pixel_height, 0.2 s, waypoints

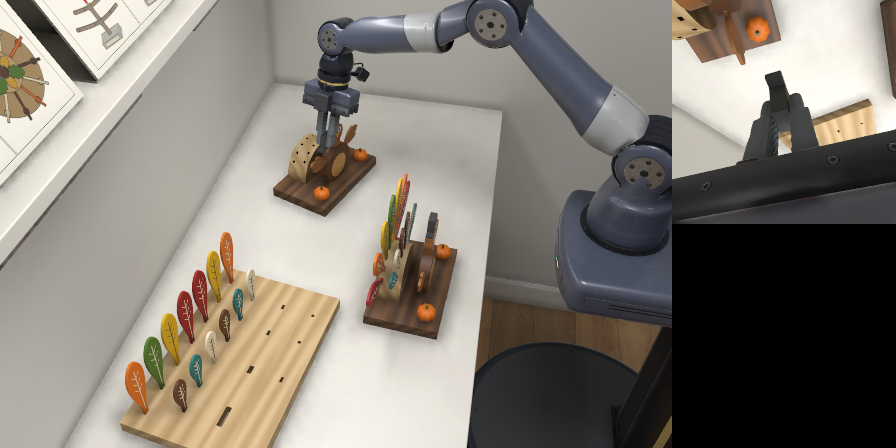R -26 885 1228, -13 96 -23, 86 0 -51, 13. Base. Camera 1096, 0 68 74, 100 0 0

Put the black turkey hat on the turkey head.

R328121221500502500487 B500500500
